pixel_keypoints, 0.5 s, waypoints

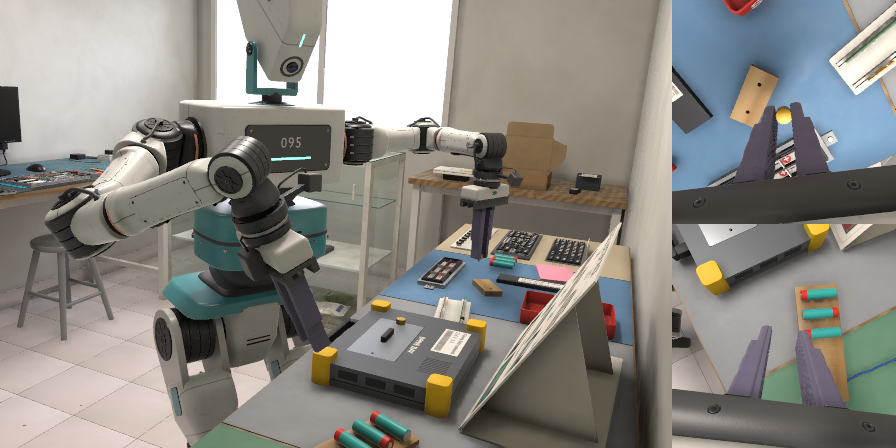R -32 152 829, 32 85 42, 51 23 -83, 28. L 347 70 1463, -4 97 23, -75 12 -65, 16. Base. Camera 492, 5 -97 -23

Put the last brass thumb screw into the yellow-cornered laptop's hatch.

R445557500 L615487372610571375611567374
